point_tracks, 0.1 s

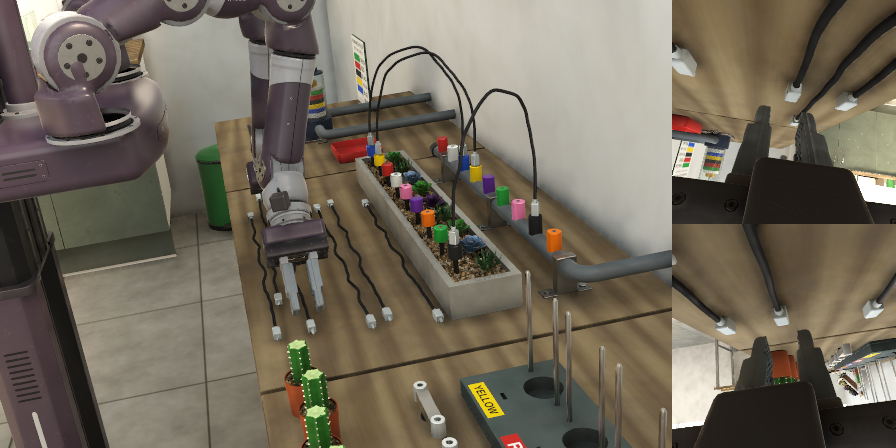R -43 117 1188, 20 90 -39, 98 -17 13, 25. L -126 -57 1642, -5 40 92, -98 18 -13, 25. Base. Camera 589, -12 -92 -37
0: (291.3, 228.9, 1.235)
1: (291.1, 305.0, 1.185)
2: (321.0, 299.6, 1.191)
10: (271.4, 168.0, 1.532)
11: (262.1, 197.1, 1.639)
12: (283.7, 193.3, 1.644)
base: (0.000, 0.000, 0.000)

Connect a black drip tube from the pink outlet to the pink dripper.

0: (293.0, 238.0, 1.240)
1: (293.2, 314.2, 1.191)
2: (322.8, 308.7, 1.196)
10: (273.0, 175.7, 1.537)
11: (263.9, 204.1, 1.644)
12: (285.5, 200.3, 1.650)
